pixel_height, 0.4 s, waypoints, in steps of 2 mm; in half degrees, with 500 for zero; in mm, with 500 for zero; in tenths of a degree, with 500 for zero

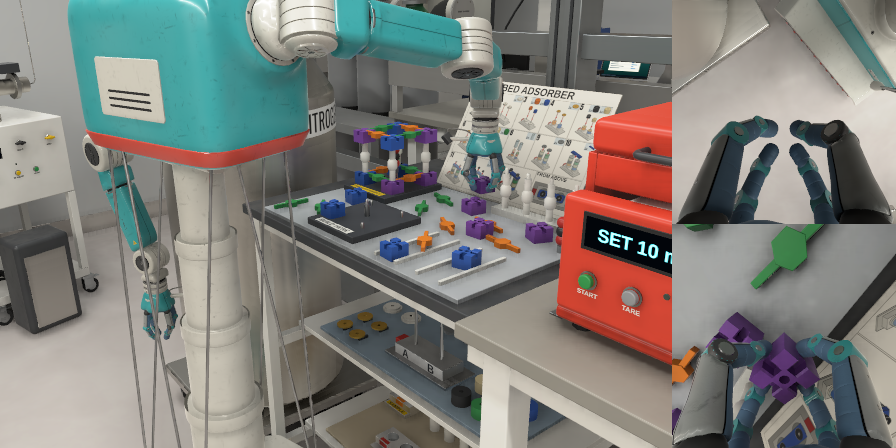R 328 439 1459, 0 100 0, 93 0 37, 34, tips 0 -24 122, 24 0 122, 0 24 122, -24 0 122. L -489 829 1508, 0 100 0, 76 0 -64, 20, tips 0 17 123, 17 0 123, 0 -17 123, -17 0 123. Base. Camera 1361, -1 34 94, 100 4 0

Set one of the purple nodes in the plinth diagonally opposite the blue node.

R456181471500490500485t500511495i482500492m500482492r518500492 L161332266500500500499t500500500i500500500m500500500r500500500 B500500500
